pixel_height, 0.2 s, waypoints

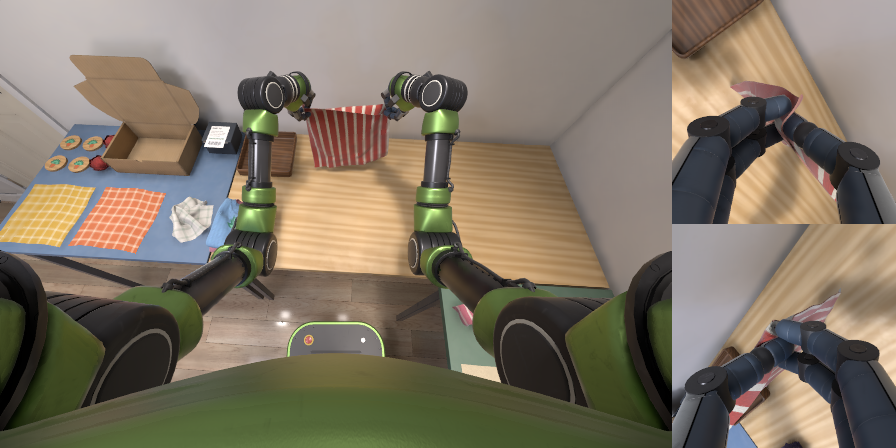R 161 522 646, -10 86 50, 64 44 -63, 0, tips 0 -1 142, 12 3 146, -12 -1 144. L -91 522 646, 11 86 50, 64 -44 63, 0, tips 0 2 145, 12 -3 146, -12 -3 147. Base. Head 0 63. Camera 829, 0 89 45, 100 0 0

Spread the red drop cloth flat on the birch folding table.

R388119285502501500500t500522485i500478487m500482489 L305118289502500500500t500471481i500522487m500525485 B500500500
